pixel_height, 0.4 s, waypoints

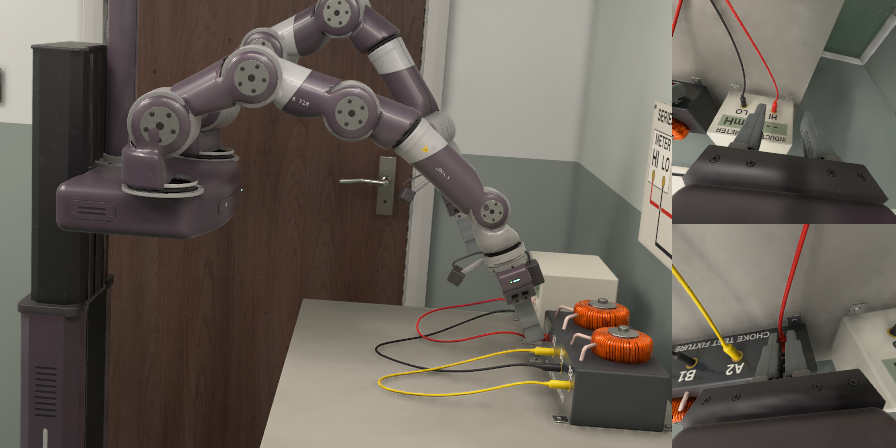R 358 506 1665, 42 91 -2, 4 0 100, 11. L 283 415 1909, 41 91 -2, 5 0 100, 50. Base. Camera 560, 1 20 98, 100 -6 0

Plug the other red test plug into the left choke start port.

R532332054500500500513 L473243144500500500500 B500500500
